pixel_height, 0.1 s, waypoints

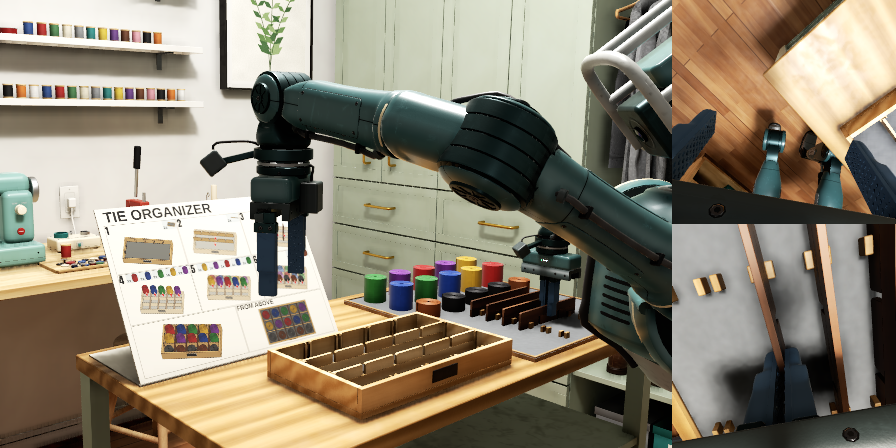R 445 409 1487, 0 100 -1, -67 1 74, 4. L -61 201 875, 0 100 0, 21 0 98, 110. Base. Camera 443, 0 16 99, 100 -2 0

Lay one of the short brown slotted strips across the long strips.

R548299053499500501496 L282273241 B500500500
